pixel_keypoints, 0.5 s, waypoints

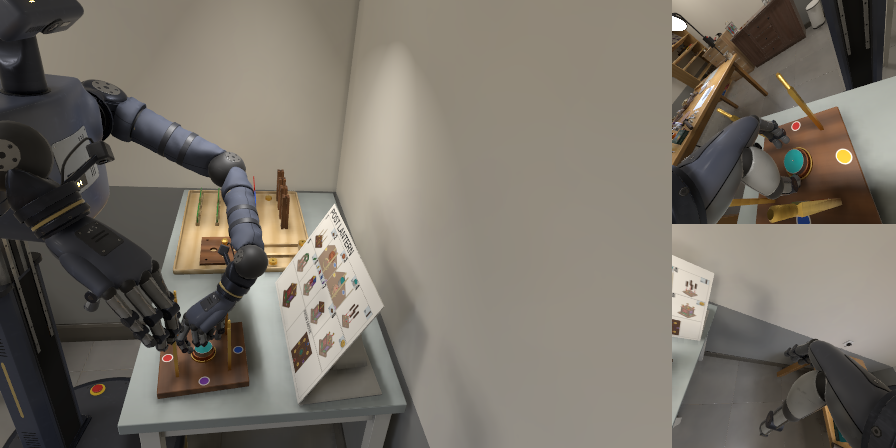R -254 114 548, -11 86 50, 96 23 -18, 96, tips 15 -12 123, 21 106 124, 4 106 125, -13 107 122, -28 104 102. L -299 262 992, -12 86 50, 81 -21 55, 51, tips 15 -14 125, 24 -80 126, 6 -80 125, -10 -40 66, -22 -39 59. Base. Camera 817, 11 -86 -50

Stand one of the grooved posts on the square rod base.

R284512500t500500500 L364539431382600439347616432t500501500i500500500m500500500r500500500l500500500 B500500500
